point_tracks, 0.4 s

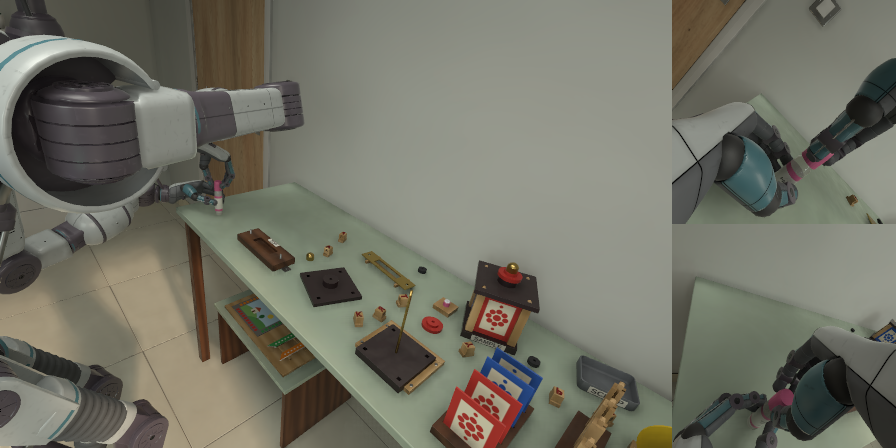R -422 -148 1292, -10 88 47, 99 4 15, 17, tips 22 39 153, 34 76 154, 9 76 154. L -437 -89 1327, 90 40 -18, -35 40 -84, 20, tips 22 -37 153, 33 -78 154, 9 -78 154. Base. Camera 649, 10 -88 -47
0: (214.7, 148.6, 1.236)
1: (211.1, 181.1, 1.289)
2: (221.9, 181.7, 1.295)
3: (0.022, 0.039, 0.153)
4: (0.034, 0.076, 0.154)
5: (0.009, 0.076, 0.154)
10: (188.6, 186.0, 1.349)
11: (212.0, 200.5, 1.310)
12: (219.0, 196.7, 1.344)
13: (0.022, -0.037, 0.153)
14: (0.033, -0.078, 0.154)
15: (0.009, -0.078, 0.154)
base: (0.000, 0.000, 0.000)

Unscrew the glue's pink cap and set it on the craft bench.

0: (214.7, 147.1, 1.233)
1: (213.1, 180.0, 1.286)
2: (219.7, 180.0, 1.292)
3: (0.023, 0.054, 0.148)
4: (0.032, 0.068, 0.152)
5: (0.009, 0.069, 0.151)
10: (188.5, 186.1, 1.349)
11: (213.2, 199.8, 1.316)
12: (217.7, 197.4, 1.338)
13: (0.023, -0.062, 0.145)
14: (0.032, -0.064, 0.149)
15: (0.008, -0.066, 0.150)
